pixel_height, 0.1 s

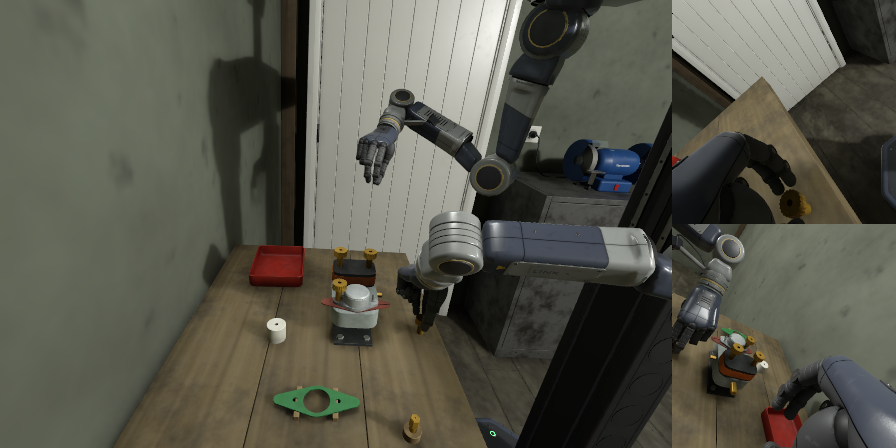R 110 208 781, -15 95 -27, -45 -31 -84, 29, tips 15 25 124, 24 69 125, 6 68 125, -10 41 66, -21 39 60. L 188 389 496, 0 100 0, -5 0 -100, 29, tips 15 -25 124, 24 -69 125, 7 -69 125, -10 -41 64, -21 -39 58. Base. Camera 430, 2 39 92, 100 -6 0

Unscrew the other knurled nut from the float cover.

R375178223500500500501t500500500i500500500m500500500r500499500l500500500 L421303068500502500501t500500500i500500500m500500500r500500501l500500501 B500500500
